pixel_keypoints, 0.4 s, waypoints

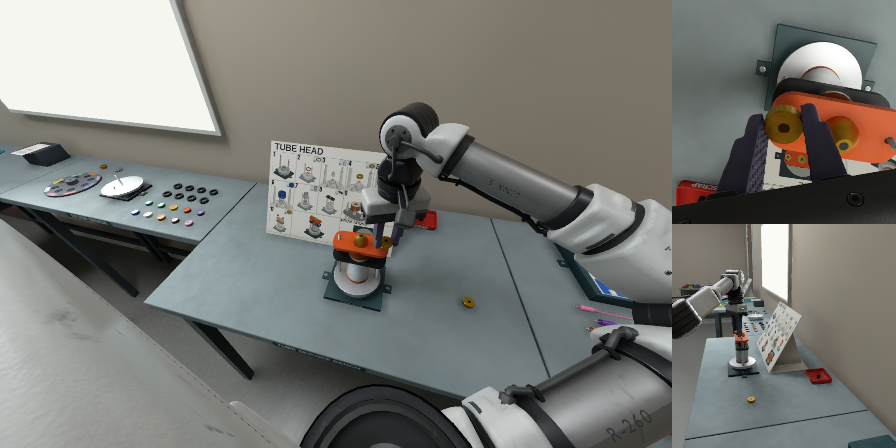R 105 34 467, 1 74 68, -99 11 -11, 27. Base. Camera 546, 0 -74 -68

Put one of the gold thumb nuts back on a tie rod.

R511429553512498548506504541 B500500500
